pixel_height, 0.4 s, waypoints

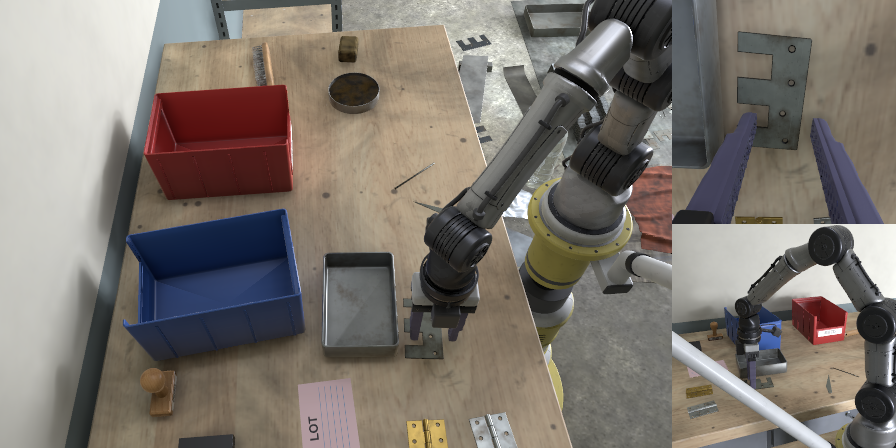R 118 749 348, 0 100 0, 100 0 -4, 44. Camera 775, -3 81 59, 100 3 0

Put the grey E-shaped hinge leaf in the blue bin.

R432335011500501500500
